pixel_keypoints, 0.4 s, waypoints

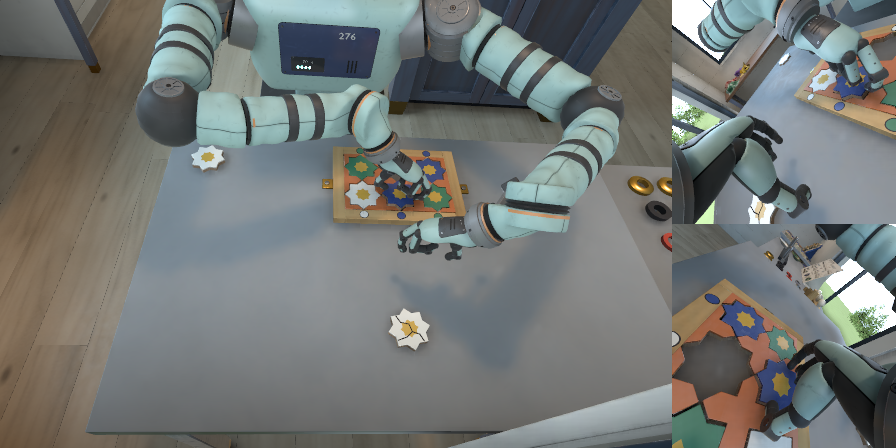R 125 -59 778, -7 56 82, 93 33 -15, 32, tips 13 9 92, 13 70 92, 6 38 53. L 150 48 658, -7 56 83, 98 17 -3, 43, tips 13 -1 99, 13 -77 100, 5 -37 62. Base. Camera 1482, 7 -56 -83

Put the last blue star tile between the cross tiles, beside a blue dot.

R576391501548448501577462500t501499501i500501501m500501500 L610479500605546500571537500t500499501i500500500m500500500 B500500500
